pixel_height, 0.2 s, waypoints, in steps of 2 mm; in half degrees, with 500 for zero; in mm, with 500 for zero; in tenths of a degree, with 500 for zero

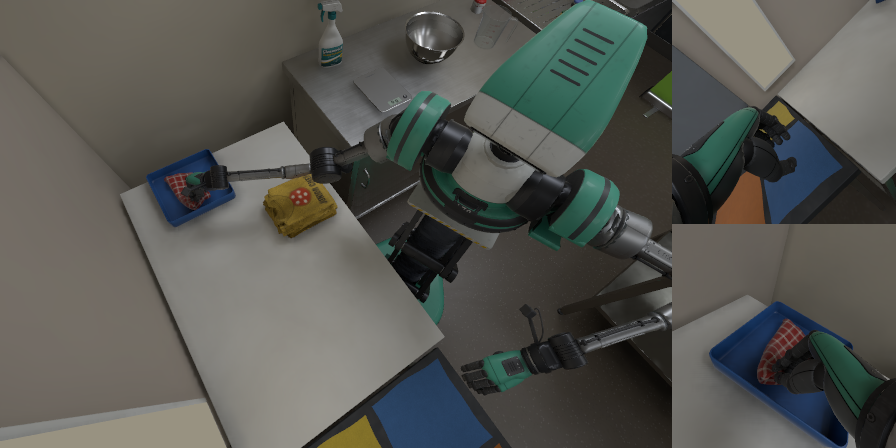R -450 1039 592, -26 94 -20, -70 -5 71, 0, tips 15 39 125, 26 49 125, 4 50 126, -13 47 121, -27 49 109. L 400 907 30, -24 97 -8, 92 25 29, 29, tips 15 -25 124, 21 -68 126, 4 -69 125, -13 -69 122, -27 -70 109. Base. Camera 1916, 5 90 43, 100 -5 0

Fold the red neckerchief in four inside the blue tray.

R196200432498500499500t503526489i494487494m501492496r500500500l500500500 L472367504500500500501t500501500i500500500m500500500r500501500l500500500 B500500500
